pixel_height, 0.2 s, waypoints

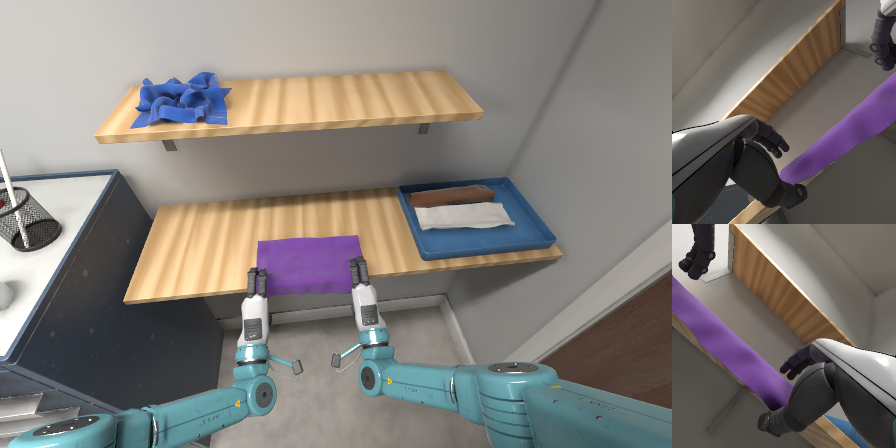R 46 625 400, -12 37 92, -4 -93 37, 64, tips 15 7 125, 21 86 125, 4 86 125. L -167 609 365, -12 37 92, 4 93 -37, 52, tips 15 -13 124, 21 -81 126, 4 -81 125. Base. Camera 613, 0 74 67, 100 0 0

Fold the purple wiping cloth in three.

R356279000499500500499t500500500i500500500m500500500 L261285011499500500499t500501500i500499500m500500501 B500500500
